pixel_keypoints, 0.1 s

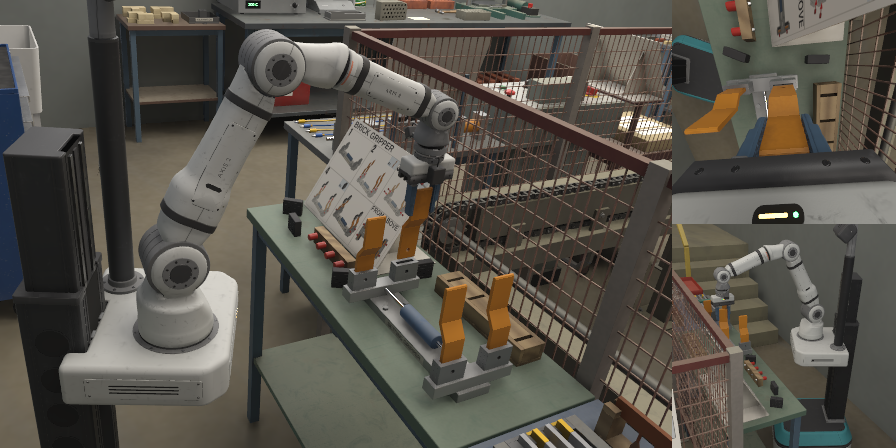R 184 -36 1383, -9 87 49, 89 -15 44, 45. Base. Camera 1657, 9 -88 -46

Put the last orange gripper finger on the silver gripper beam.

R591402500572479502592474499 B500500500
